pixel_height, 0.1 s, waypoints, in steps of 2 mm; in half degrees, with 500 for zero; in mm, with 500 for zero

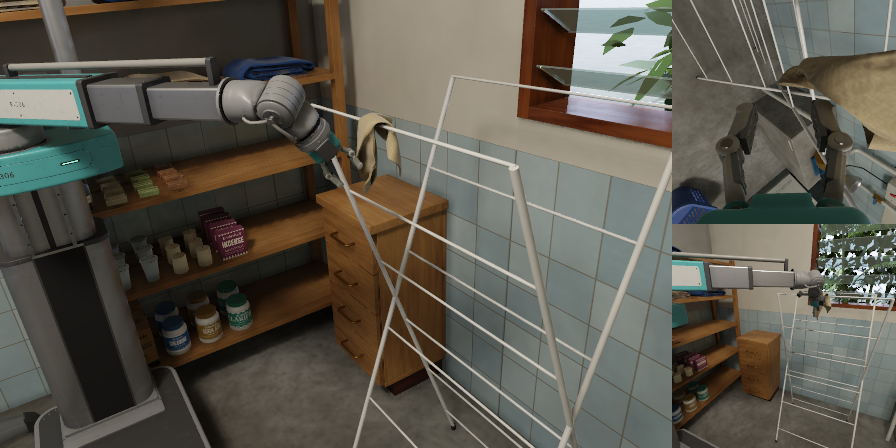R -5 328 934, 52 80 30, 77 -59 23, 38. Camera 1535, -3 42 91, 100 8 0

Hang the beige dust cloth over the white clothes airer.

R330177602500498499515
